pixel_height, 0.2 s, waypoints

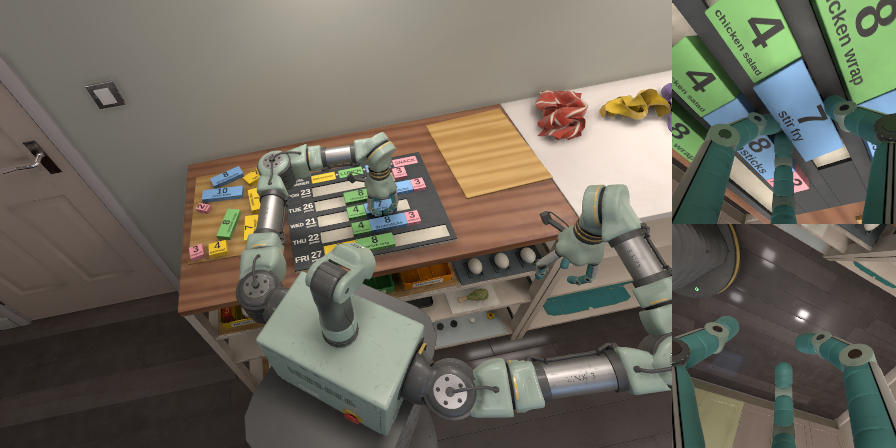R 440 876 498, 0 100 0, 100 0 10, 48, tips 0 -54 147, 18 11 147, -19 10 147. L 41 1004 821, 2 100 -6, -18 6 98, 32, tips 0 48 146, 9 -7 146, -11 -7 147. Base. Camera 1041, -8 79 61, 99 10 0

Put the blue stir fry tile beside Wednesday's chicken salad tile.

R563271165500500500501t500500500i500500500m500500500 L381209035502500500485t500487498i496507497m503507497 B500500500
